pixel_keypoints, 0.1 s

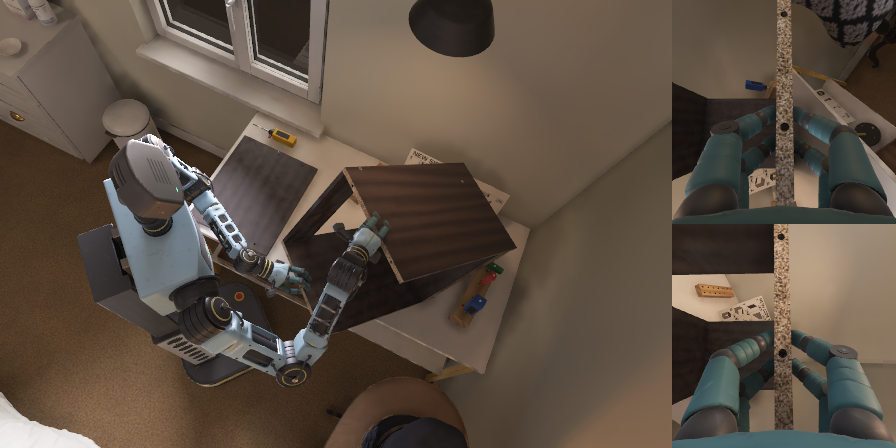R 112 -5 1185, 41 -57 71, 51 -51 -70, 7, tips 19 -13 130, 19 11 130, -19 11 131, -19 -12 131. L -101 207 1478, 85 40 33, -51 51 70, 7, tips 18 12 130, 19 -11 131, -19 -11 130, -19 12 131. Base. Camera 2448, 8 -40 -91

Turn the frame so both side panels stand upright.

R525540495540502493544497497t500536473i500454453m500451450r500548451 L438570501468591498471588503t500465474i500548449m500547454r500451449 B504504496
